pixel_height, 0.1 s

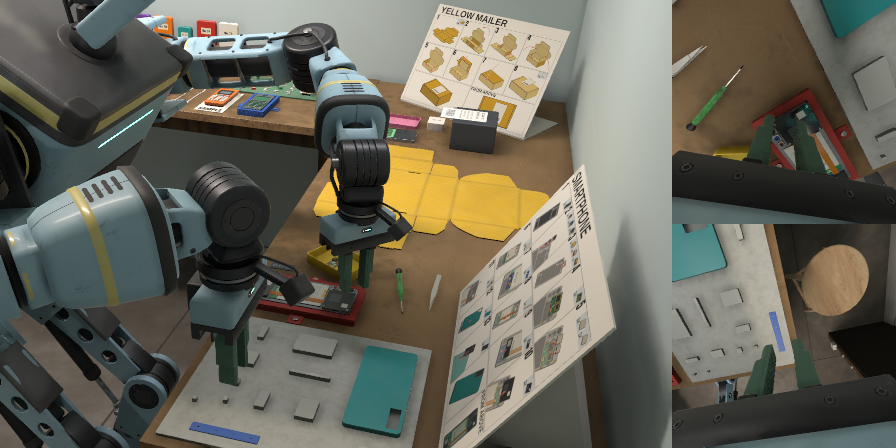R -95 537 640, 0 100 0, -24 0 -97, 22. L 56 623 955, 0 100 -1, -86 -1 -51, 24. Base. Camera 676, 2 48 88, 100 -4 0

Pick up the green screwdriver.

R232363139 L361281052500456500501 B500500500
